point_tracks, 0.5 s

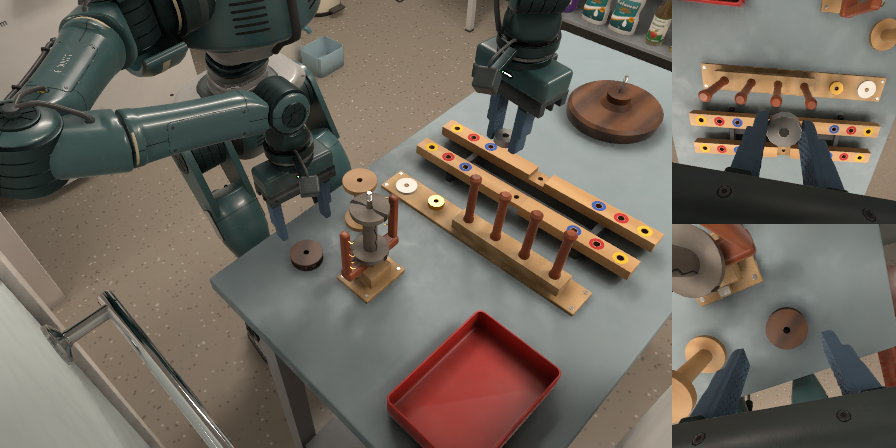R -51 -6 855, 10 71 70, -82 45 -34, 68. L 227 -118 733, 6 65 75, -56 -60 57, 29. Base. Camera 736, -6 -66 -75
0: (290.5, 158.0, 0.772)
1: (325.9, 206.5, 0.871)
2: (278.2, 231.9, 0.840)
10: (523.0, 55.3, 0.642)
11: (491.7, 125.7, 0.746)
12: (518.6, 144.2, 0.719)
base: (0.000, 0.000, 0.000)

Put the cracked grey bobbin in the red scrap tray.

0: (305.8, 100.5, 0.704)
1: (349.3, 171.7, 0.782)
2: (287.9, 188.5, 0.765)
10: (523.0, 55.2, 0.642)
11: (495.4, 128.2, 0.742)
12: (514.7, 141.5, 0.723)
